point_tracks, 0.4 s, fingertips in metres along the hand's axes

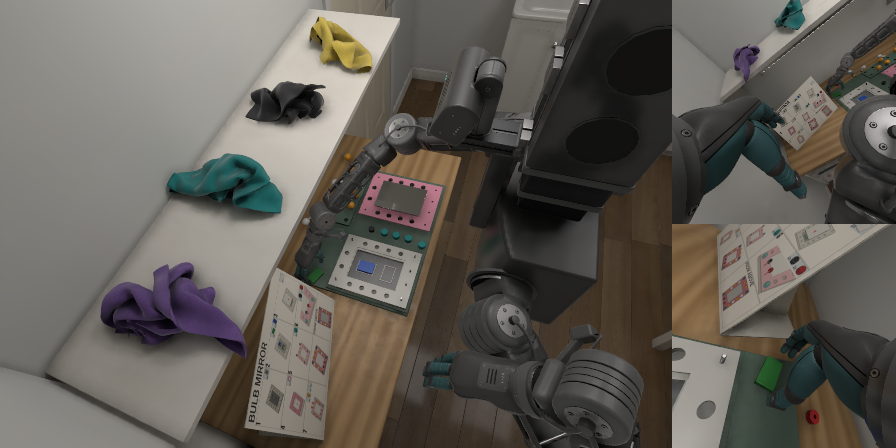R -81 157 1341, 11 55 83, -67 66 -34, 70, tips 15 4 124, 24 89 125, 7 89 125, -10 40 66. L 214 252 617, 11 54 84, 93 25 -28, 96, tips 15 12 123, 21 -106 124, 4 -106 125, -13 -107 122. Base. Camera 1250, -11 -54 -84
0: (305.9, 251.4, 1.241)
1: (320.6, 259.1, 1.356)
2: (302.8, 277.2, 1.325)
3 thumb: (0.015, 0.004, 0.124)
4 index: (0.024, 0.089, 0.125)
5 middle: (0.007, 0.089, 0.125)
6 ring: (-0.010, 0.040, 0.066)
10: (484.3, 362.8, 0.517)
11: (506.2, 393.4, 0.601)
12: (432.1, 367.3, 0.634)
13 thumb: (0.015, 0.012, 0.123)
14 index: (0.021, -0.106, 0.124)
15 middle: (0.004, -0.106, 0.125)
16 ring: (-0.013, -0.107, 0.122)
base: (0.000, 0.000, 0.000)

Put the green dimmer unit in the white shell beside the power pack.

0: (308.4, 257.4, 1.255)
1: (322.6, 264.1, 1.371)
2: (305.0, 282.2, 1.340)
4 index: (0.024, 0.090, 0.126)
6 ring: (-0.010, 0.040, 0.065)
10: (484.4, 362.9, 0.517)
11: (506.3, 393.6, 0.601)
12: (432.2, 367.4, 0.633)
